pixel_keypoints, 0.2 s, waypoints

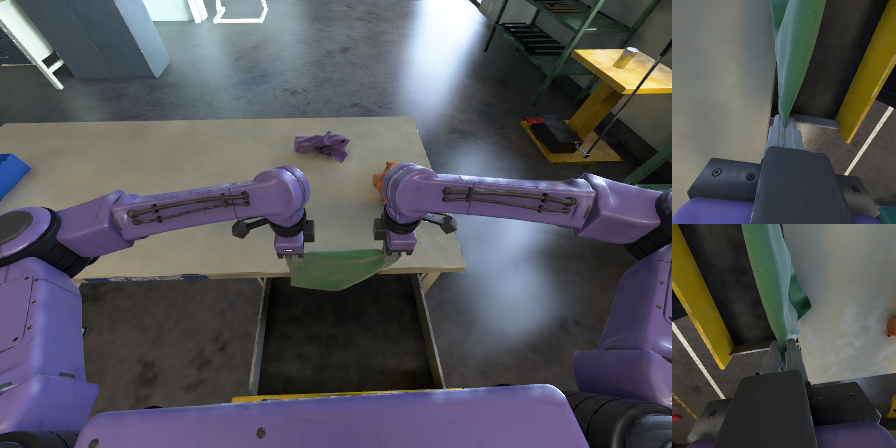R 121 66 585, 0 58 81, -2 -81 58, 11. L -88 71 582, 0 58 81, 3 81 -58, 5. Base. Head -3 54. Camera 1476, 0 -58 -81

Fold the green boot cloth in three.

R560484522551538523550525515 L453487523460544516461525522 B490500500
